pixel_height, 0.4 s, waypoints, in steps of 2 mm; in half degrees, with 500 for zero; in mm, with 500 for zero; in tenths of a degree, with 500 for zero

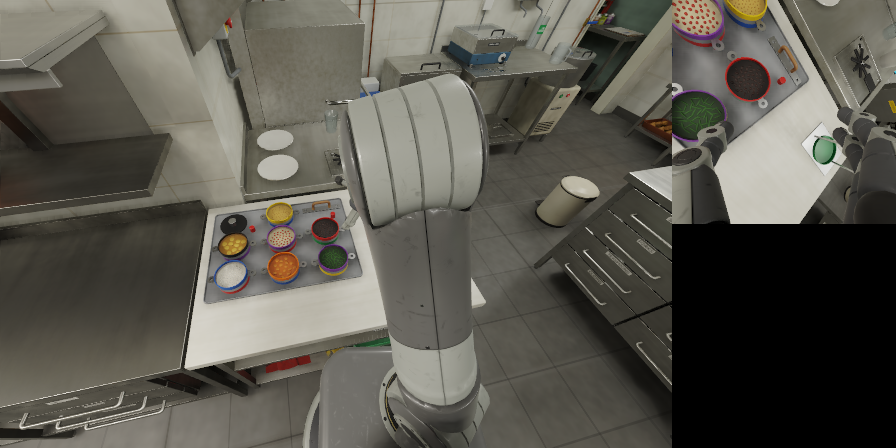R 70 627 605, -15 85 50, 45 -39 80, 137, tips 0 -81 176, 30 79 178, 0 79 178, -30 122 159. Base. Camera 1690, 0 77 64, 100 0 0

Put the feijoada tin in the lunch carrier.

R339203527492450479501t500500500i500501500m500501500r500503497 B500500500
